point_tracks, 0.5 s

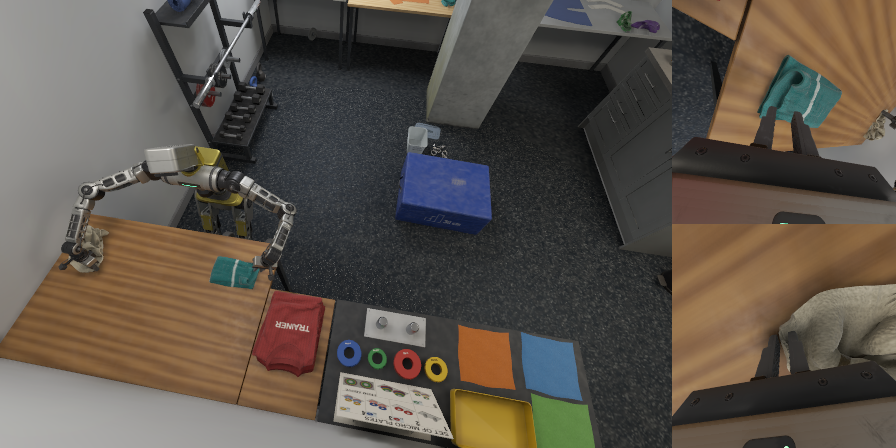R -1310 239 1577, -13 59 80, -91 -40 15, 14. L -397 232 1486, -53 43 73, -84 -17 -51, 22. Base. Camera 2361, 2 -48 -87
0: (81.3, 256.0, 1.481)
1: (96.3, 268.3, 1.575)
2: (91.4, 265.7, 1.580)
10: (265.7, 260.5, 1.398)
11: (253.3, 267.9, 1.475)
12: (261.5, 268.7, 1.497)
base: (0.000, 0.000, 0.000)

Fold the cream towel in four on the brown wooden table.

0: (80.9, 255.8, 1.486)
1: (95.3, 267.6, 1.581)
2: (91.7, 265.6, 1.584)
10: (265.6, 260.5, 1.397)
11: (253.2, 268.0, 1.475)
12: (261.4, 268.7, 1.496)
